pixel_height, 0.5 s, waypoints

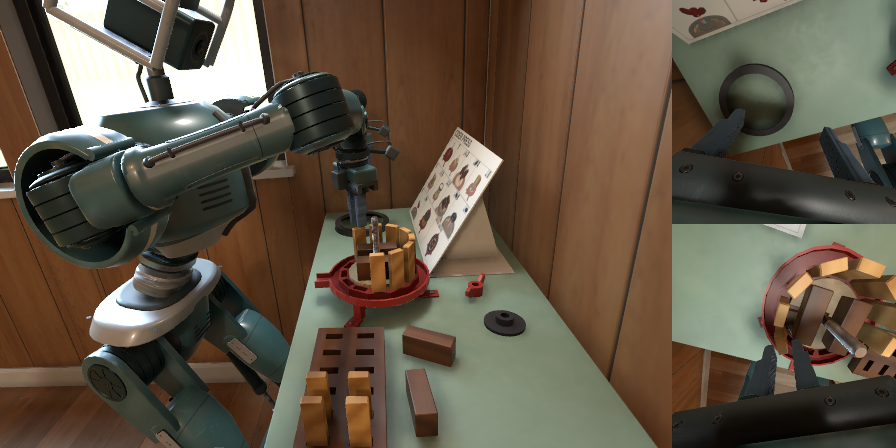R 17 318 799, 1 100 0, 43 0 -90, 20. L 34 311 1081, 1 100 -1, -57 -1 -82, 91. Base. Camera 480, -4 38 93, 100 10 0

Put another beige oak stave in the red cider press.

R343269148500531500506 L358178169 B500500500
